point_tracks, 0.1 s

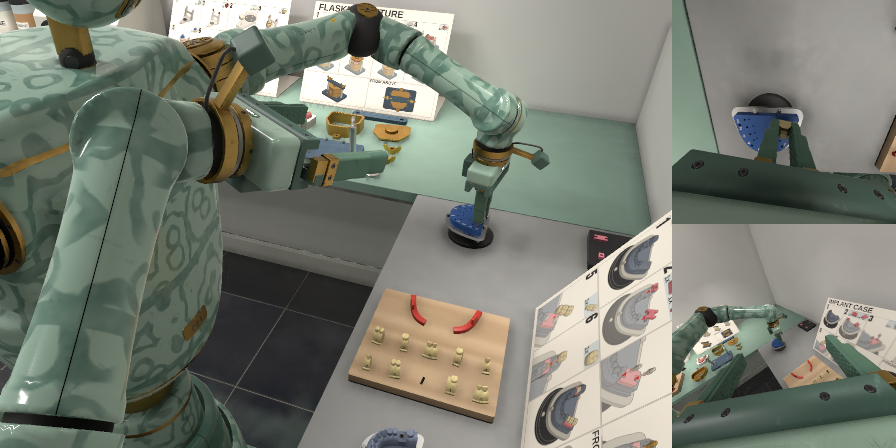R -3 -88 551, 70 -14 70, 66 49 -57, 110. L 281 -22 1065, 1 81 59, -53 51 -68, 15. Base. Camera 1533, 0 -82 -58
0: (231.7, 139.0, 0.467)
1: (291.7, 111.6, 0.588)
2: (377.2, 163.2, 0.514)
10: (489.8, 157.7, 0.994)
11: (476.9, 216.4, 1.053)
12: (483.2, 207.5, 1.077)
base: (0.000, 0.000, 0.000)

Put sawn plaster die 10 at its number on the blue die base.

0: (231.7, 139.3, 0.467)
1: (291.7, 111.7, 0.588)
2: (377.2, 163.4, 0.513)
10: (490.4, 159.2, 0.995)
11: (478.9, 215.9, 1.059)
12: (482.5, 210.7, 1.072)
